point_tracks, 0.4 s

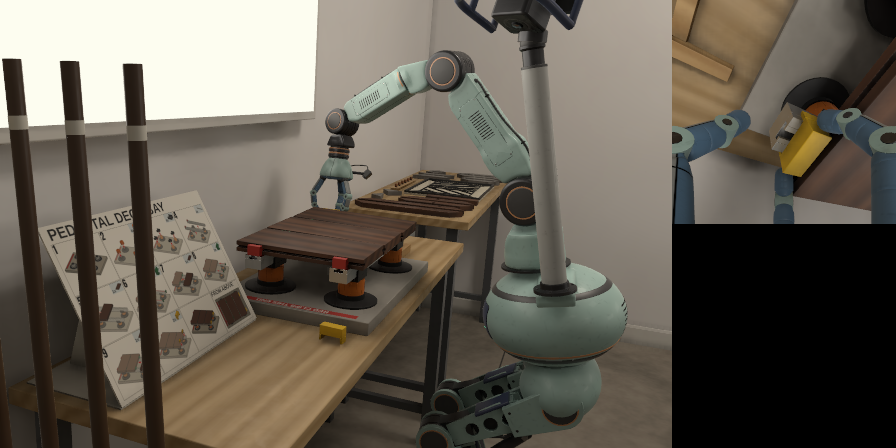R -10 -39 1784, -11 99 5, -35 1 -94, 65, tips 0 -41 146, 35 20 147, -35 20 147. Base. Camera 499, 5 -97 -22
0: (336.2, 167.7, 1.777)
1: (336.6, 209.7, 1.823)
2: (326.1, 209.4, 1.744)
3: (0.000, -0.041, 0.146)
4: (0.035, 0.020, 0.147)
5: (-0.035, 0.020, 0.147)
base: (0.000, 0.000, 0.000)

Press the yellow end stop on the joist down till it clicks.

0: (336.2, 167.7, 1.777)
1: (335.9, 209.6, 1.818)
2: (326.8, 209.4, 1.749)
3: (0.000, -0.032, 0.146)
4: (0.035, 0.019, 0.147)
5: (-0.028, 0.016, 0.147)
